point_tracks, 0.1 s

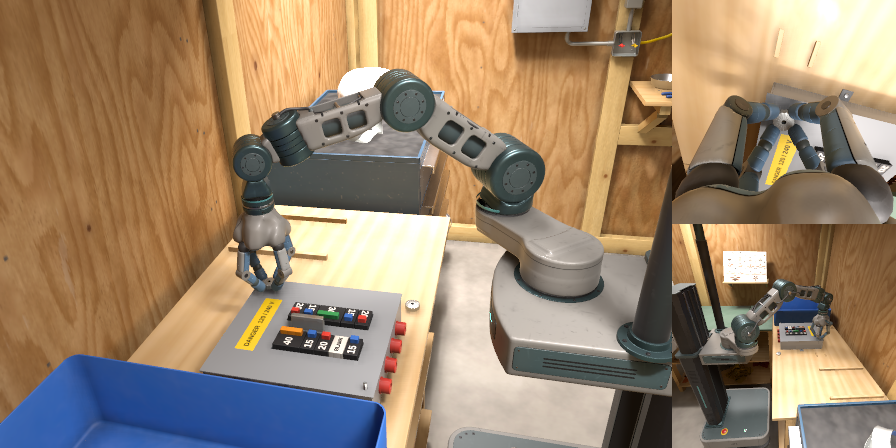R -135 111 1107, 6 88 47, 70 30 -65, 24, tips 0 -22 157, 21 0 157, 0 22 157, -22 0 157. Base. Camera 704, -6 -88 -47
0: (260.6, 225.8, 1.051)
1: (261.2, 274.2, 1.122)
2: (274.9, 282.2, 1.093)
3: (0.000, -0.022, 0.157)
4: (0.021, 0.000, 0.157)
5: (0.000, 0.022, 0.157)
6: (-0.022, 0.000, 0.157)
base: (0.000, 0.000, 0.000)

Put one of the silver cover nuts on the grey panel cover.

0: (260.6, 225.8, 1.051)
1: (266.9, 274.4, 1.120)
2: (269.0, 282.0, 1.095)
3: (0.000, -0.015, 0.154)
4: (0.008, -0.001, 0.151)
5: (0.000, 0.009, 0.151)
6: (-0.008, -0.001, 0.151)
